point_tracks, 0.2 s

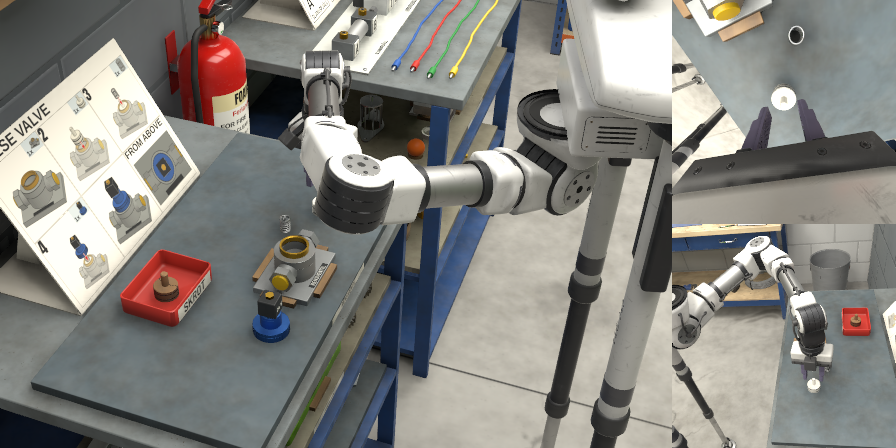R -22 -74 1759, 0 78 62, -89 -29 36, 38. Base. Camera 1997, 0 -78 -62
0: (321.8, 123.8, 1.685)
1: (336.8, 185.8, 1.749)
2: (308.0, 176.8, 1.770)
base: (0.000, 0.000, 0.000)

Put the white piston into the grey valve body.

0: (321.2, 132.7, 1.694)
1: (336.4, 193.9, 1.758)
2: (307.7, 185.0, 1.779)
